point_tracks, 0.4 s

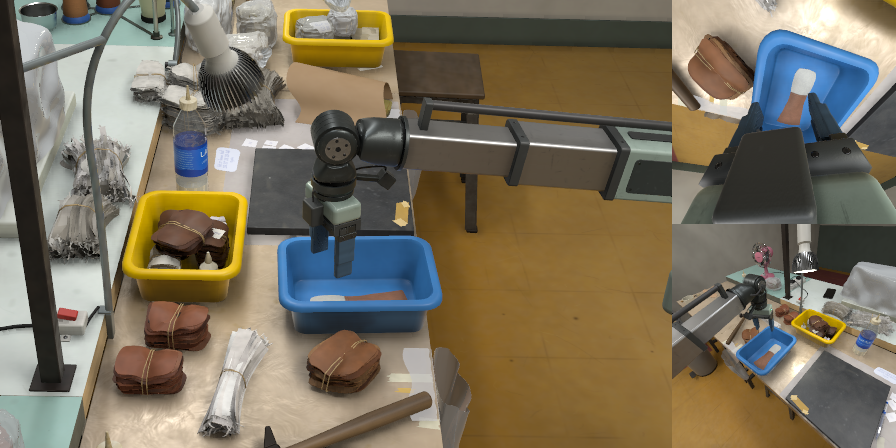R -8 52 1776, -3 83 55, -50 -49 72, 66. Camera 1158, 3 -84 -55
0: (332.1, 192.2, 1.709)
1: (343.5, 269.5, 1.745)
2: (317.1, 242.1, 1.806)

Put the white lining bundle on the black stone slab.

0: (294.4, 213.0, 1.656)
1: (313.3, 289.5, 1.698)
2: (273.8, 266.4, 1.746)
